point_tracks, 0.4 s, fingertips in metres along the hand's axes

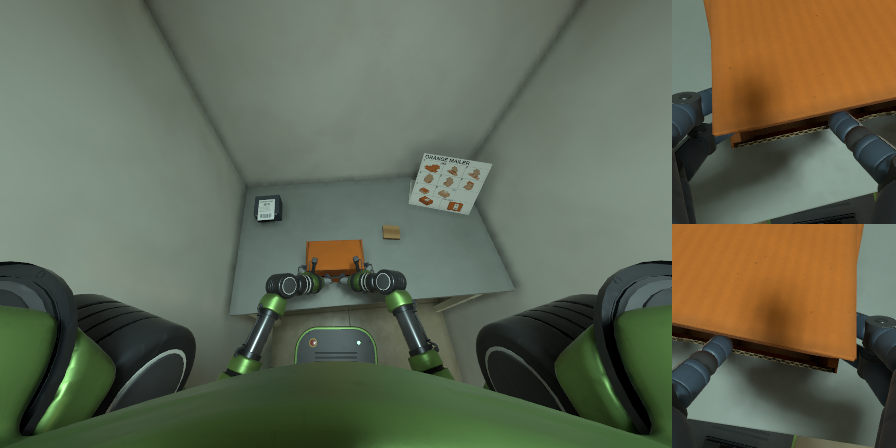R 73 190 889, -11 -3 99, 94 -32 9, 77, tips 0 -47 146, 12 47 147, -12 46 147. L -77 196 887, 7 -3 100, 97 25 -6, 69, tips 0 42 145, 12 -48 146, -12 -41 147. Base. Head 0 60. Camera 1744, 0 -50 -87
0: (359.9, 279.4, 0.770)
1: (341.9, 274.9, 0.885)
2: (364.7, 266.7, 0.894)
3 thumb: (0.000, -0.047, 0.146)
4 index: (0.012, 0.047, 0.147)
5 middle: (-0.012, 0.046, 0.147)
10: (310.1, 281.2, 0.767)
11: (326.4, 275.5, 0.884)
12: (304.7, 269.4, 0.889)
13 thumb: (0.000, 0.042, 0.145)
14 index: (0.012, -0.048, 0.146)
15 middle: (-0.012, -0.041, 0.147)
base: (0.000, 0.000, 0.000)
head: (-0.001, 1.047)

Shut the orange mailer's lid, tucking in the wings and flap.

0: (362.0, 281.1, 0.762)
1: (344.1, 276.2, 0.877)
2: (365.9, 268.4, 0.886)
3 thumb: (0.000, -0.048, 0.146)
4 index: (0.012, 0.037, 0.146)
10: (309.7, 282.0, 0.766)
11: (326.0, 276.0, 0.883)
12: (304.6, 270.1, 0.888)
13 thumb: (0.000, 0.043, 0.145)
14 index: (0.012, -0.044, 0.146)
